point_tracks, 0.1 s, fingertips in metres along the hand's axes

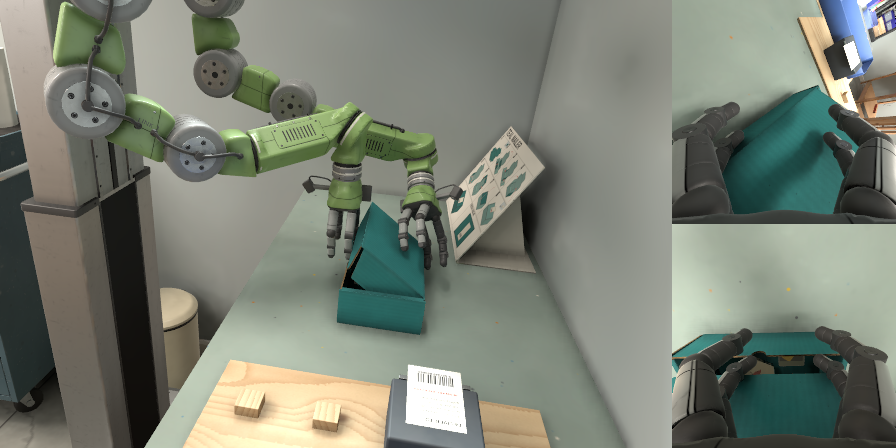R 15 41 1057, -5 91 41, 15 -40 91, 70, tips 18 -43 147, 18 43 147, -18 44 147, -18 -42 147. L 184 60 1021, -3 90 -43, -53 -38 -76, 99, tips 19 58 147, 18 -58 147, -18 -57 146, -18 58 147. Base. Camera 1381, 7 -91 -41
0: (344.9, 189.7, 1.008)
1: (338.9, 251.4, 1.016)
2: (344.7, 233.4, 1.097)
3 thumb: (0.018, -0.043, 0.147)
4 index: (0.018, 0.043, 0.147)
5 middle: (-0.018, 0.044, 0.147)
6 ring: (-0.018, -0.042, 0.147)
10: (420.8, 201.1, 1.073)
11: (411.8, 241.8, 0.976)
12: (434.5, 261.1, 1.066)
13 thumb: (0.019, 0.058, 0.147)
14 index: (0.018, -0.058, 0.147)
15 middle: (-0.018, -0.057, 0.146)
16 ring: (-0.018, 0.058, 0.147)
base: (0.000, 0.000, 0.000)

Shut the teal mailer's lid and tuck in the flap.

0: (342.5, 190.1, 1.008)
1: (339.6, 252.1, 1.015)
2: (345.2, 234.0, 1.097)
3 thumb: (0.018, -0.042, 0.147)
5 middle: (-0.018, 0.043, 0.146)
10: (418.2, 201.7, 1.073)
11: (406.9, 243.1, 0.977)
12: (434.0, 261.4, 1.064)
15 middle: (-0.018, -0.056, 0.147)
